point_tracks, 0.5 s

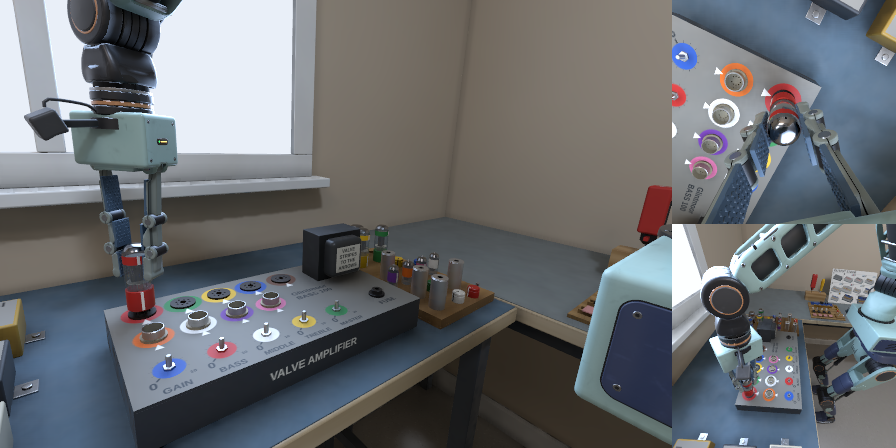R -257 47 448, -5 97 23, -98 -9 17, 30. Base. Camera 297, 5 -97 -24
0: (128.2, 165.8, 0.420)
1: (154.0, 261.3, 0.443)
2: (119.7, 257.1, 0.452)
base: (0.000, 0.000, 0.000)

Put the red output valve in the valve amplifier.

0: (129.9, 181.9, 0.425)
1: (151.4, 274.9, 0.450)
2: (125.2, 271.7, 0.456)
